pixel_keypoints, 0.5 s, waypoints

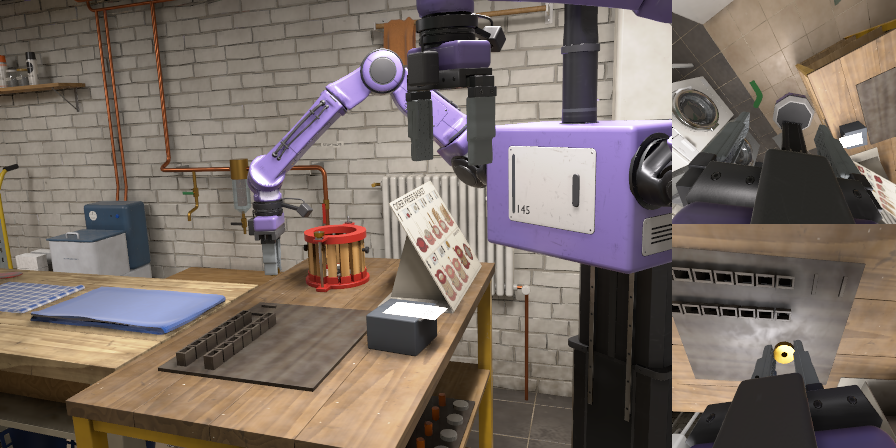R -143 99 1375, 6 98 18, 13 -19 97, 28. L 134 -85 718, 6 98 19, -49 -14 86, 94. Base. Camera 494, -6 -98 -19

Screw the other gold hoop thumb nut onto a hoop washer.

R440450593443522602443519582 L609235500 B500500500
